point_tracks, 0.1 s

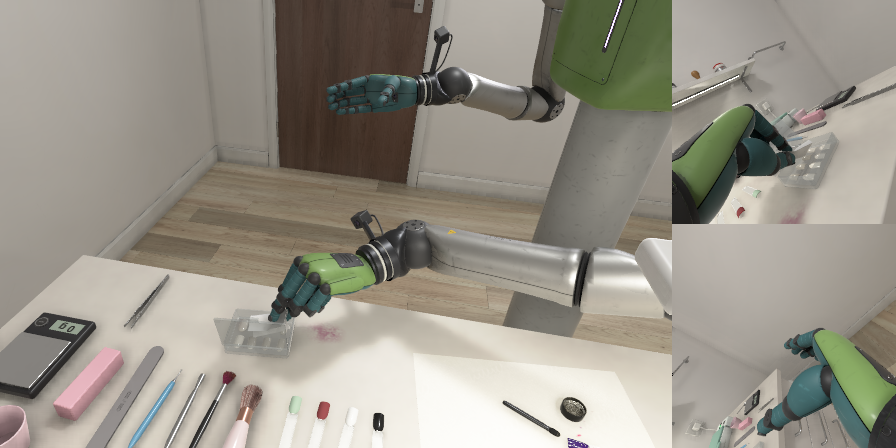R 39 -241 855, -61 45 -65, -79 -29 54, 96, tips 15 -12 123, 21 106 124, 4 106 125, -13 107 122, -28 104 102. L -76 127 629, -65 76 9, 59 42 69, 0, tips 15 -41 126, 16 -54 126, 6 -44 66, -10 -41 59, -22 -41 54. Camera 499, 4 -84 -55
0: (389.3, 80.2, 0.933)
1: (381.1, 100.3, 0.824)
2: (331.4, 91.8, 0.887)
3: (0.015, -0.012, 0.123)
4: (0.021, 0.106, 0.124)
5: (0.004, 0.106, 0.125)
6: (-0.013, 0.107, 0.122)
7: (-0.028, 0.104, 0.102)
10: (335.8, 249.1, 0.618)
11: (285.1, 315.8, 0.636)
12: (275.4, 311.8, 0.622)
13: (0.015, -0.041, 0.126)
14: (0.016, -0.054, 0.126)
15: (0.006, -0.044, 0.066)
16: (-0.010, -0.041, 0.059)
17: (-0.022, -0.041, 0.054)

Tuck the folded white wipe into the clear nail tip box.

0: (389.3, 80.2, 0.933)
1: (381.1, 100.4, 0.824)
2: (331.4, 91.8, 0.887)
10: (330.4, 256.0, 0.620)
11: (280.0, 322.3, 0.638)
12: (270.2, 318.5, 0.624)
13: (0.015, -0.050, 0.123)
14: (0.018, -0.045, 0.123)
15: (0.006, -0.045, 0.066)
16: (-0.010, -0.042, 0.059)
17: (-0.021, -0.040, 0.054)
